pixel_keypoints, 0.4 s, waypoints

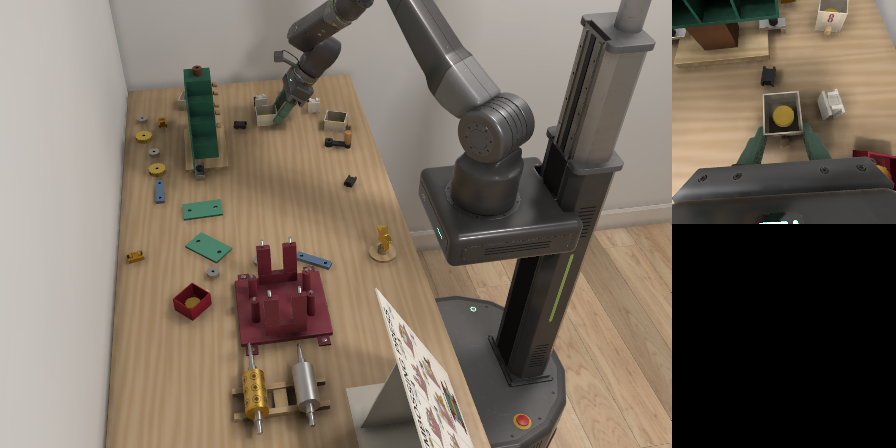R -161 -300 1931, -58 67 47, -18 -66 73, 49. Base. Camera 1097, 2 -74 -67

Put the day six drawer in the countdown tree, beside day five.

R433255444407317441403298439 B500500500
